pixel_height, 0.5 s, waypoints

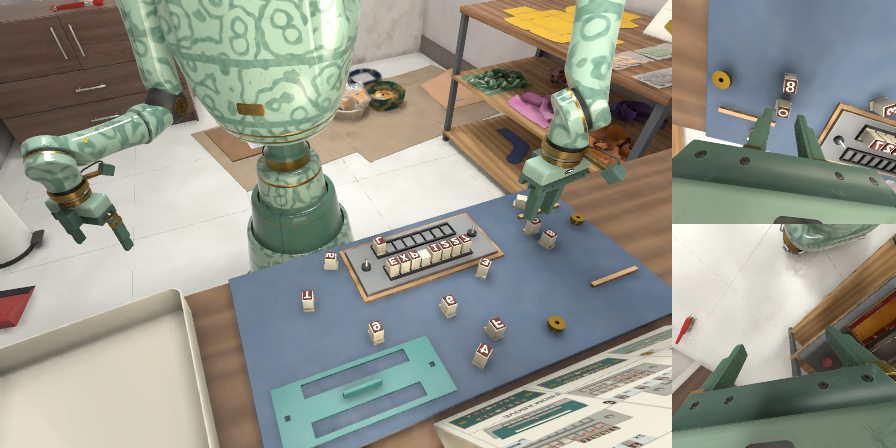R -535 583 594, 0 100 0, 98 0 -22, 110. L 361 515 563, 0 100 0, -90 0 -43, 32. Base. Camera 585, -4 69 73, 100 5 0

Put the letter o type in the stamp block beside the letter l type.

R102240002 L532221037 B500500500
